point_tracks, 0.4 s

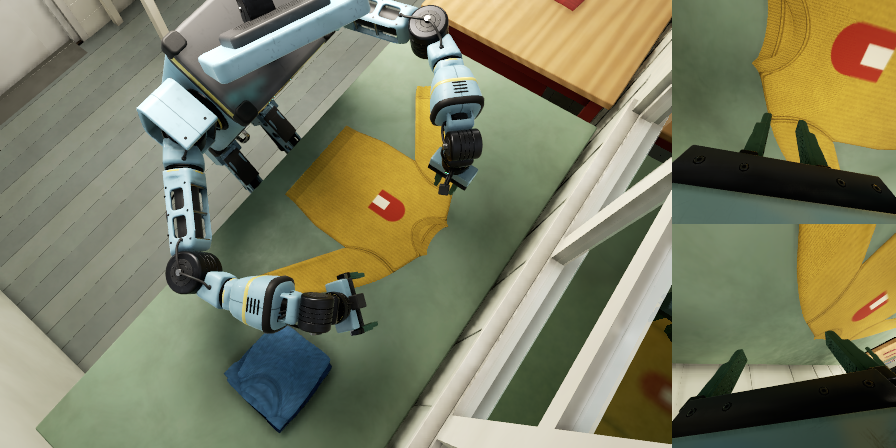R 71 184 1088, 54 2 84, -25 -95 19, 110. L 295 -104 1216, 3 37 93, -79 -56 25, 35. Base. Camera 1180, -3 -37 -93
0: (338.0, 305.6, 0.987)
1: (371.7, 325.7, 1.076)
2: (357.4, 273.1, 1.101)
10: (453.6, 162.9, 1.105)
11: (435.4, 179.1, 1.223)
12: (452.7, 190.1, 1.209)
base: (0.000, 0.000, 0.000)

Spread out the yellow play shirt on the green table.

0: (366.1, 272.1, 0.995)
1: (394.0, 292.5, 1.092)
2: (365.1, 248.1, 1.124)
10: (453.6, 162.8, 1.104)
11: (435.4, 179.1, 1.223)
12: (452.7, 190.1, 1.209)
